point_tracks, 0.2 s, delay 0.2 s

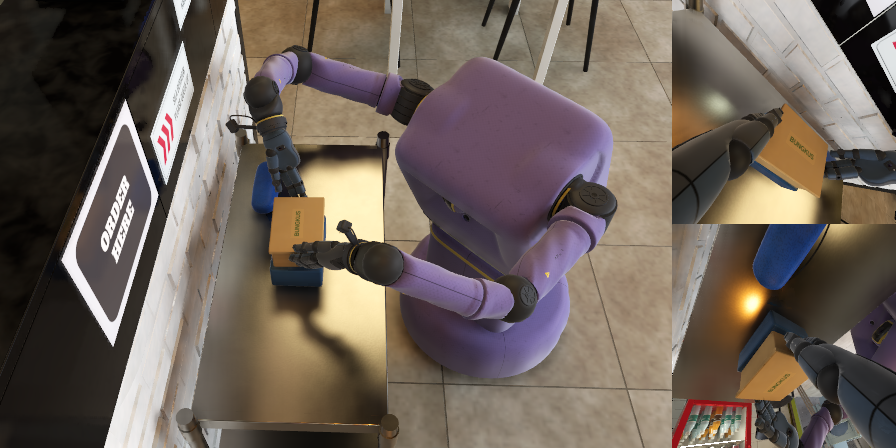R -122 -77 1274, -1 85 -52, 53 45 72, 23, tips 52 88 64, 26 127 88, 7 127 88. L -22 13 1218, -13 -62 77, 69 -61 -37, 23, tips 52 -88 63, 26 -127 87, 7 -127 87. Camera 1898, -1 -64 -77
0: (279.9, 140.8, 1.336)
1: (270.3, 180.9, 1.258)
2: (282.7, 191.1, 1.290)
3: (0.052, 0.088, 0.064)
4: (0.026, 0.127, 0.088)
5: (0.007, 0.127, 0.088)
10: (331.5, 270.2, 1.125)
11: (331.5, 222.6, 1.209)
12: (316.5, 235.9, 1.226)
13: (0.052, -0.088, 0.063)
14: (0.026, -0.127, 0.087)
15: (0.007, -0.127, 0.087)

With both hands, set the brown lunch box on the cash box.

0: (280.6, 131.4, 1.329)
1: (274.0, 171.1, 1.250)
2: (284.9, 181.5, 1.283)
4: (0.026, 0.129, 0.086)
5: (0.007, 0.125, 0.091)
10: (330.1, 274.2, 1.110)
11: (331.5, 225.2, 1.193)
12: (317.4, 237.1, 1.209)
13: (0.051, -0.088, 0.063)
14: (0.026, -0.122, 0.094)
15: (0.007, -0.128, 0.087)
